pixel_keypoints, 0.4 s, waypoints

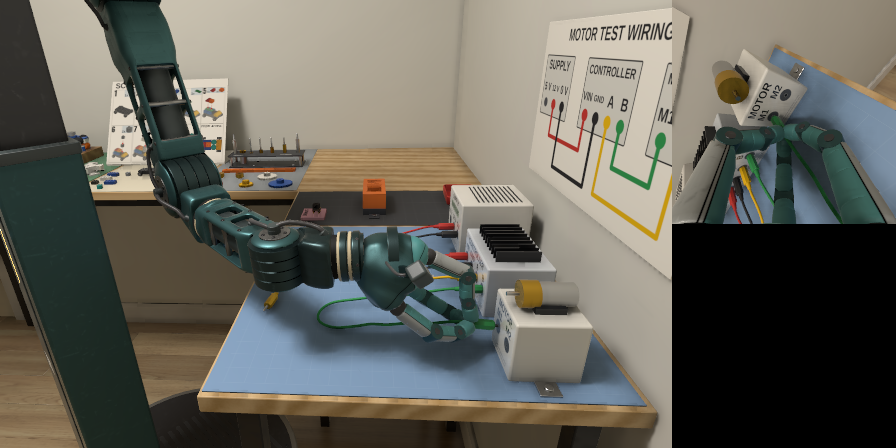R 160 119 527, 81 56 17, -58 73 36, 0, tips 0 -8 147, 6 4 150, -7 4 150. Base. Camera 364, -3 -92 -39

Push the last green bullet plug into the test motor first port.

R557564500650618486618664512t500524484i464480462m536480462 B500500500
